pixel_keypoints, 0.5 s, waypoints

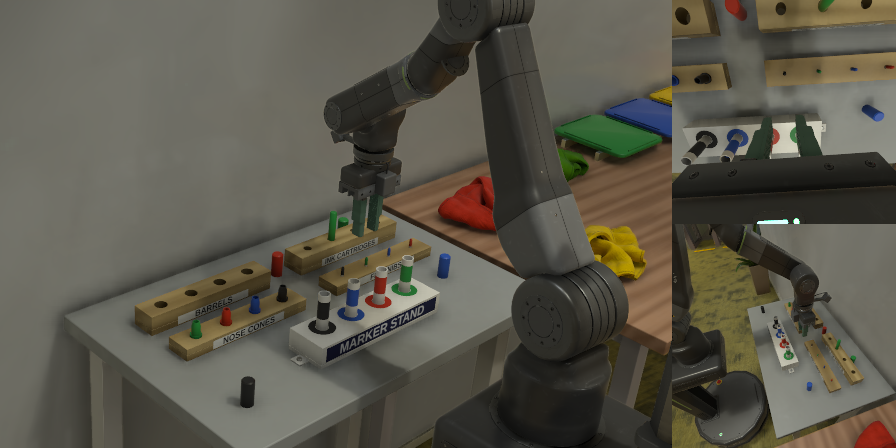R 52 4 1838, -8 89 44, 69 -27 67, 28. Base. Camera 960, 8 -89 -44

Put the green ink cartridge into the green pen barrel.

R505373572491465571508456569 B500500500
